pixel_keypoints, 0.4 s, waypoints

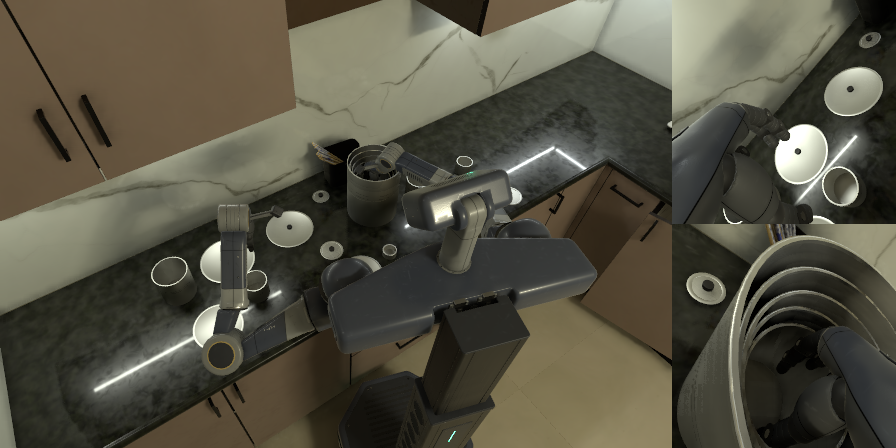R 134 -141 1660, 6 70 71, -38 -64 67, 72, tips 15 6 126, 21 78 126, 4 107 128, -14 104 122, -27 80 109. L -244 33 1258, 2 64 76, 26 74 -63, 69, tips 15 -5 124, 24 -89 125, 6 -89 125, -10 -40 66, -21 -39 60. Base. Camera 1321, -2 -64 -77

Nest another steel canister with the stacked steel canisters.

R535402500539451502531432498t500505498i500501500m500481497r501481499l500500500 L405473500415536498410497502t500500500i500500500m500500500r500500500l500500500 B500500500
